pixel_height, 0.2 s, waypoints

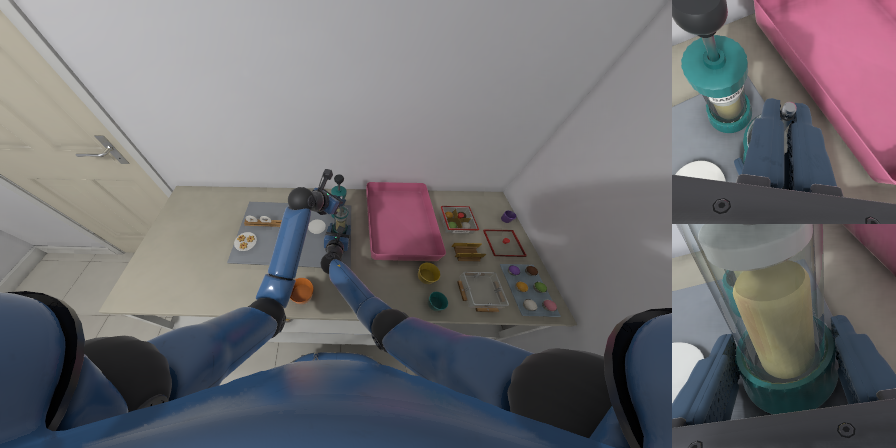R 18 801 554, 15 35 93, 99 -1 -16, 68. L 16 621 549, 51 65 56, 74 1 -67, 9. Base. Camera 834, 0 81 58, 100 0 0

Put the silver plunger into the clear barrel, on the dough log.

R339227032500500501490 L339202200500500500491 B500500500
